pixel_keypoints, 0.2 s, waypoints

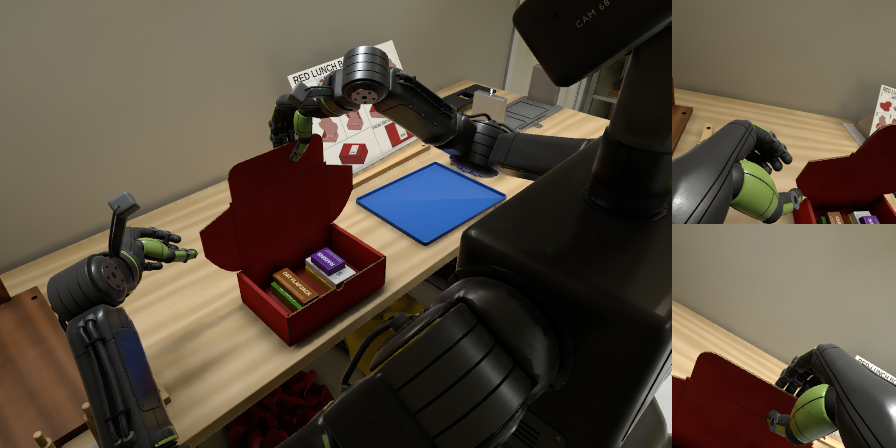R -85 -131 870, -26 72 64, -64 -62 45, 26, tips 15 27 125, 21 67 126, 4 68 126, -12 68 122, -27 70 109. L -247 38 785, 57 7 82, 75 36 -56, 30, tips 15 -25 125, 21 -69 126, 4 -69 126, -12 -70 121, -27 -72 109. Base. Camera 1482, -3 -81 -58

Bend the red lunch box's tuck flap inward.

R465300505457401506444381503t500500500i500500500m500499500r500501500l500500500 L275525529354539525335520527t500500500i500500500r500500500l500500500 B500500500
